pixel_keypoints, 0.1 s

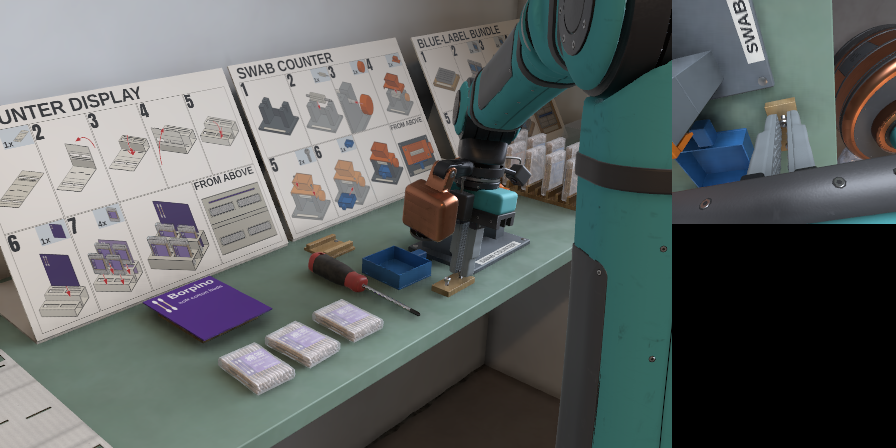R 182 60 1082, -11 95 28, 73 27 -63, 8. Camera 500, 0 -92 -39

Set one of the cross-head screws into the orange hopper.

R639423494619542492631548497
